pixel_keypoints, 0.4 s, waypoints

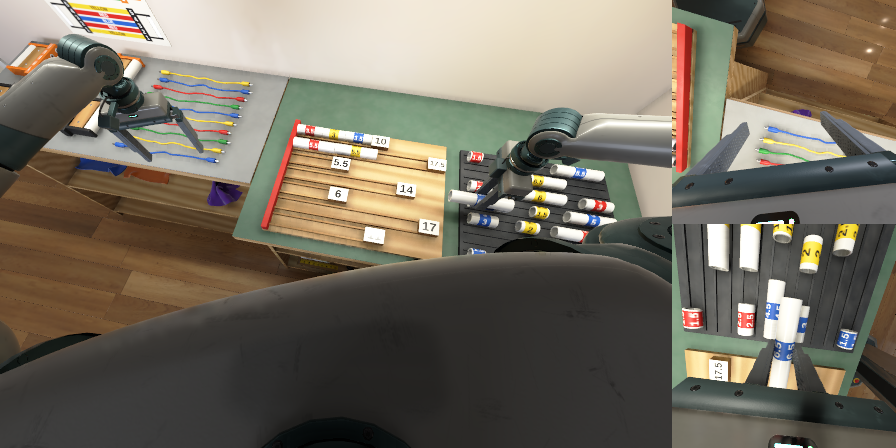R 401 -67 718, 0 38 92, -19 91 -37, 32. L -446 -199 715, 0 38 92, -98 19 -8, 128. Base. Head -12 68. Camera 1533, 0 -38 -93

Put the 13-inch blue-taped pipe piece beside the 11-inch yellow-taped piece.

R612368569597401555595420562 L309342500310398500365384500 B500500500 E501500
